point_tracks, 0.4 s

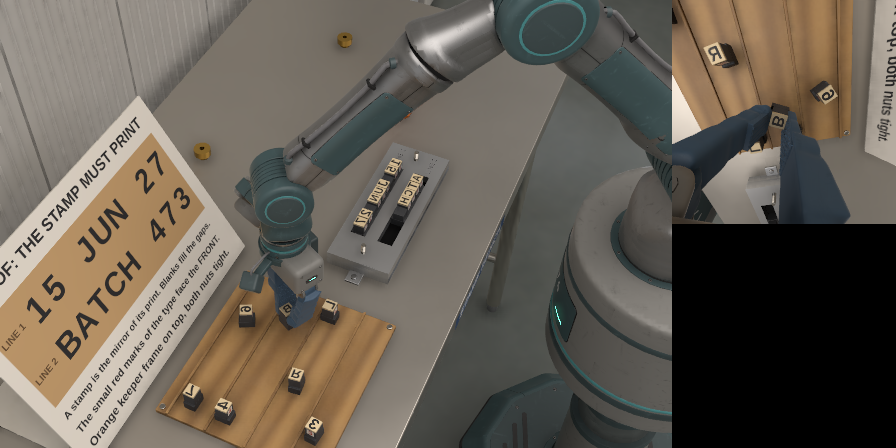R -69 118 1318, 0 65 76, -61 -60 52, 18. Base. Camera 1129, 0 -66 -76
0: (284.2, 252.1, 1.227)
1: (294.9, 313.1, 1.308)
2: (279.8, 296.2, 1.328)
base: (0.000, 0.000, 0.000)

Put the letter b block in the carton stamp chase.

0: (316.3, 195.7, 1.236)
1: (324.3, 258.2, 1.318)
2: (309.7, 245.3, 1.334)
